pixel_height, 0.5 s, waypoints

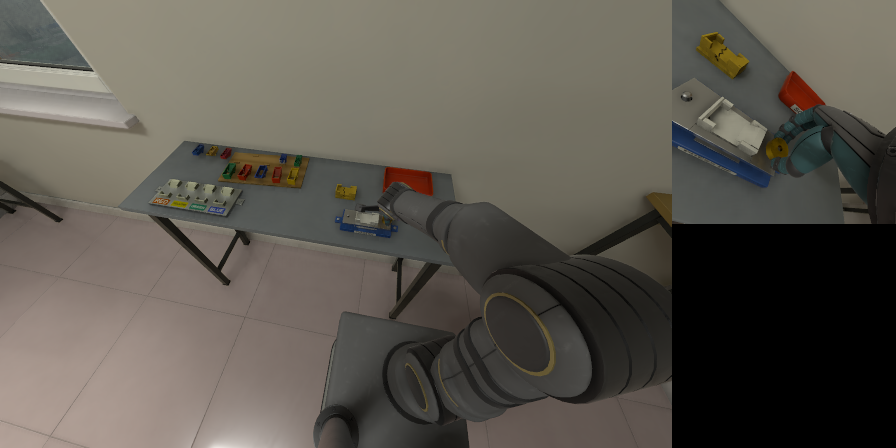R 152 528 407, 0 100 0, 38 0 93, 21, tips 6 23 104, 20 55 105, 7 57 105. Base. Camera 576, 0 81 59, 100 0 0

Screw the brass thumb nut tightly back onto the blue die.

R386217048500570500484t516522492i498492498m498486494 B500500500
